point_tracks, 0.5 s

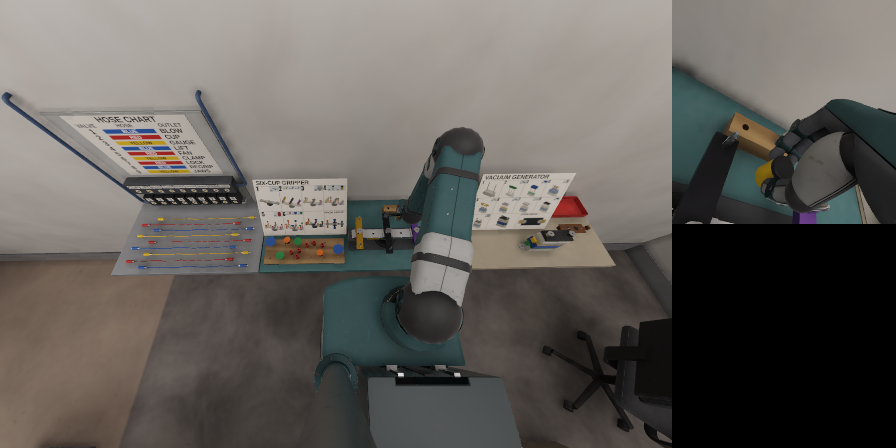R 297 -40 1062, 0 46 89, 28 -85 45, 18, tips 15 30 124, 24 63 125, 6 63 125. Head 0 62. Camera 1037, 0 -47 -88
0: (404.7, 200.4, 0.955)
1: (397.1, 217.8, 1.053)
2: (398.4, 211.1, 1.070)
3: (0.015, 0.030, 0.124)
4: (0.024, 0.063, 0.125)
5: (0.006, 0.063, 0.125)
head: (0.001, 1.083)

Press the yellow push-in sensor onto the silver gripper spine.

0: (410.7, 213.3, 0.925)
1: (402.4, 228.5, 1.026)
2: (403.5, 224.3, 1.036)
3: (0.016, 0.043, 0.120)
4: (0.023, 0.056, 0.123)
5: (0.006, 0.056, 0.122)
